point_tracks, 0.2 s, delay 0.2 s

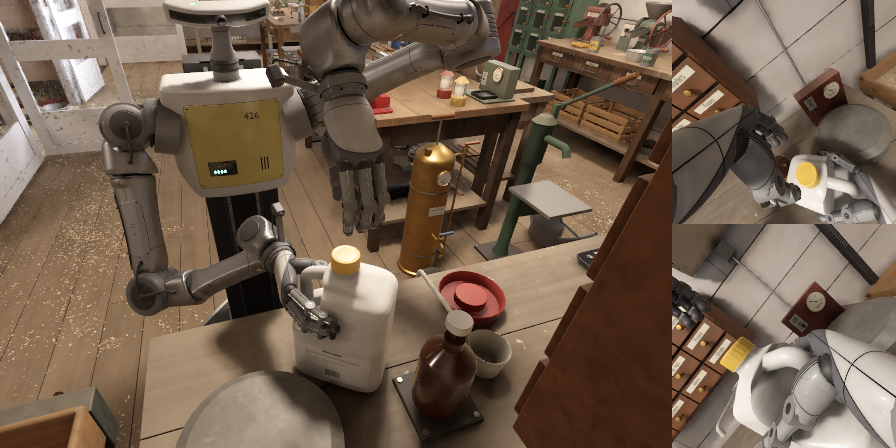R 11 121 648, 96 21 -19, -28 56 -78, 104, tips 8 -14 131, 25 120 131, 7 115 135, -11 115 130. L 12 -24 545, -1 81 58, -31 -56 77, 69, tips 12 -9 134, 25 -94 136, 6 -94 135, -11 -94 131. Camera 1516, 1 -81 -58
0: (276.2, 276.7, 0.671)
1: (350.5, 269.7, 0.696)
2: (331.3, 321.2, 0.600)
3: (0.008, -0.014, 0.131)
4: (0.025, 0.120, 0.131)
5: (0.007, 0.115, 0.135)
6: (-0.011, 0.115, 0.130)
10: (345.9, 125.9, 0.475)
11: (333.8, 191.0, 0.579)
12: (354.0, 223.7, 0.510)
13: (0.012, -0.009, 0.134)
14: (0.025, -0.094, 0.136)
15: (0.006, -0.094, 0.135)
16: (-0.011, -0.094, 0.131)

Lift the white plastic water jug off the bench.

0: (275.3, 263.3, 0.652)
1: (351.4, 257.2, 0.676)
2: (332.4, 306.5, 0.582)
3: (0.004, 0.022, 0.133)
4: (0.024, 0.087, 0.138)
5: (0.006, 0.092, 0.135)
6: (-0.011, 0.104, 0.133)
10: (346.1, 126.2, 0.475)
11: (334.0, 191.2, 0.579)
12: (354.3, 224.0, 0.510)
13: (0.012, -0.008, 0.134)
15: (0.006, -0.093, 0.135)
16: (-0.011, -0.095, 0.131)
